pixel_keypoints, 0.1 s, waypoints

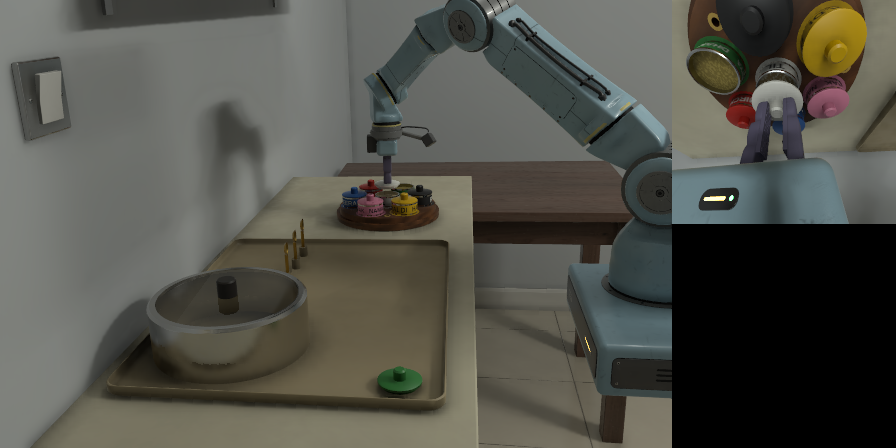R 113 -102 1512, 4 95 30, -6 30 -95, 15. Base. Camera 457, -5 -95 -30

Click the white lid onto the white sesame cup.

R549363505550442500550445509 B500499500
